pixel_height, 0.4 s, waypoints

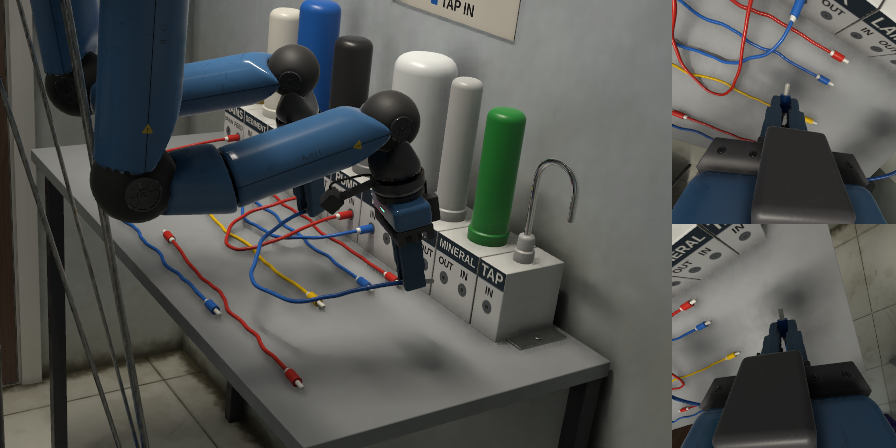R 150 565 1208, 24 97 8, 28 1 -96, 12. L 11 564 1436, 18 97 18, 73 -1 -69, 12. Base. Camera 684, 3 38 92, 100 -9 0

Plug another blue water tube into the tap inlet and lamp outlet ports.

R434288092501472500488 L365239092498528499488 B500500500
